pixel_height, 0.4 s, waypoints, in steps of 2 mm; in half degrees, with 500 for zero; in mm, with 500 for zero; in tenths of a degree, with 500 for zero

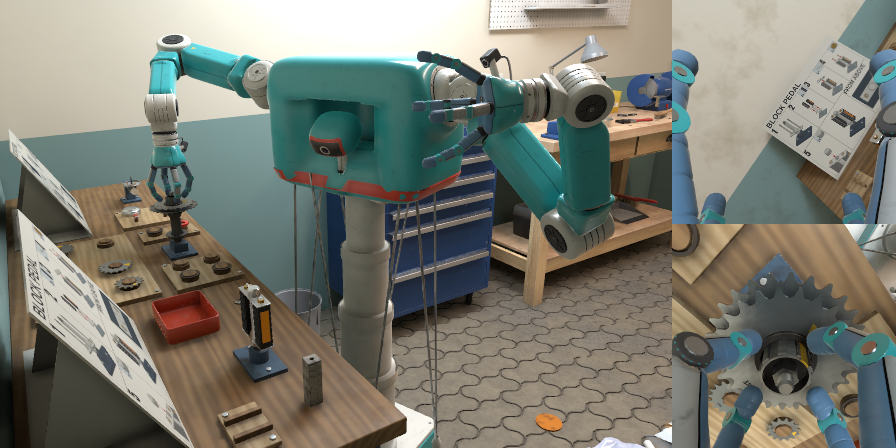R -420 383 1316, 0 100 -2, 55 -1 -83, 46, tips 0 -28 124, 29 0 123, 0 31 124, -30 0 124. L 125 112 771, -100 7 -2, -2 5 100, 126, tips 0 73 123, 73 0 123, 0 -73 123, -73 0 123. Base. Camera 1397, -1 34 94, 100 2 0

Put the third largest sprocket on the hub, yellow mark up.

R140183523500475500551t500471499i528500499m500528499r473500499 L427110643 B500500500
